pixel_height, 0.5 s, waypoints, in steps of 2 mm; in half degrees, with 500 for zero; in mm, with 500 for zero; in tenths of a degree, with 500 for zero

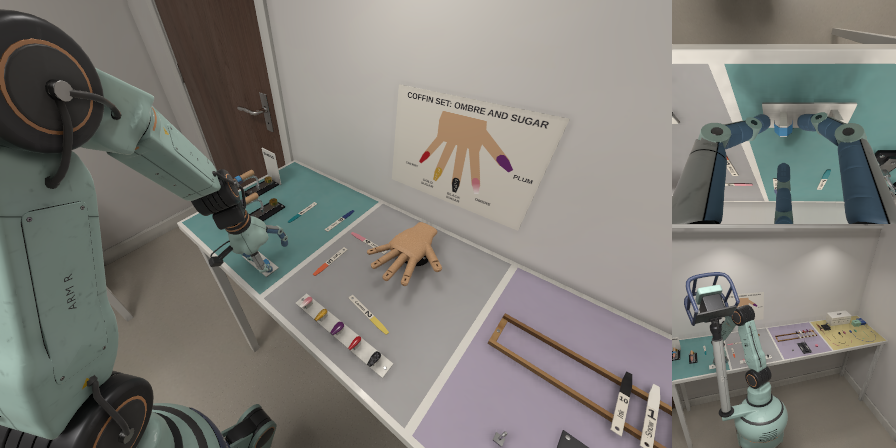R -213 571 521, 17 97 17, -30 -12 95, 60, tips 0 -26 147, 23 13 146, -53 30 146. Base. Camera 1449, -4 66 75, 100 6 0

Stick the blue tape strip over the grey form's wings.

R266258439500500500493t500505500i495497501m501500500 B500500500
